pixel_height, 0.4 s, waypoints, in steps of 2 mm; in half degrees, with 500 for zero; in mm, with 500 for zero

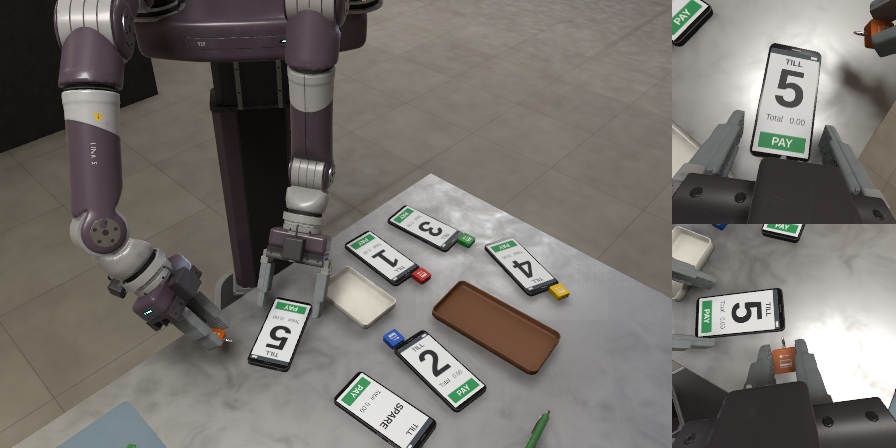R -172 677 548, 60 79 -11, -17 0 -98, 25. L -67 716 640, -16 79 -59, -97 0 25, 83. Camera 1592, 1 65 76, 100 -1 0

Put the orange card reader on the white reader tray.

R246318457500490500489 L317278459500491500500
